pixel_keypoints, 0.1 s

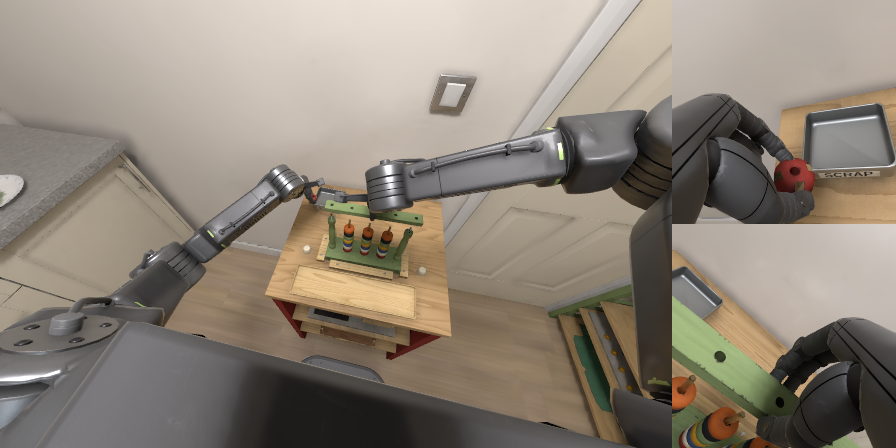R 91 -32 549, 0 58 81, 22 -79 57, 23, tips 11 21 105, 20 57 105, 6 58 105, -8 36 47, -18 35 43. L -79 -87 730, 30 51 81, 22 79 -58, 15, tips 14 -21 104, 13 -58 105, 6 -38 53, -8 -36 47, -18 -35 43. Base. Head 12 54. Camera 1468, 0 -58 -81

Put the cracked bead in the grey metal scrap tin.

R544424500535486508537473492t501515496i499492498m500494498r500500500l500500500 L472417581486455578484450565t501484495i502517495m500500500r500501500l500500500 B500500500
